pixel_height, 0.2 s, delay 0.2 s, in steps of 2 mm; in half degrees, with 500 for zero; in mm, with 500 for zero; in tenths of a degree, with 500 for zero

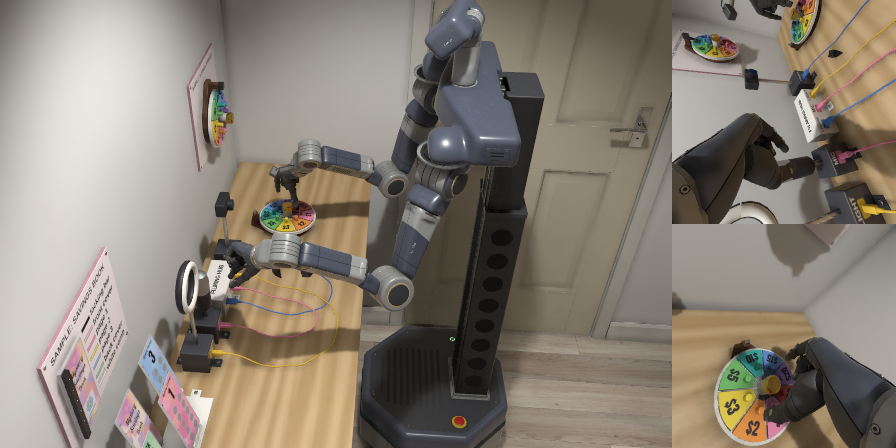R -145 1239 1719, 0 100 0, -57 0 82, 55, tips 15 0 125, 15 97 126, 6 44 75, -10 41 66, -21 39 60. L -249 1156 1253, -63 77 -12, 19 0 -98, 8, tips 15 -30 124, 15 -63 126, 7 -44 74, -10 -40 66, -22 -40 59. Base. Camera 2148, 0 62 79, 100 -1 0

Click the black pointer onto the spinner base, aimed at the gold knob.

R283196468502462497477t500517500i500483500m500500500r500500500l500500500 L232278496500500500499t500499500i500500500m500500500r500500500l500500499 B500500500
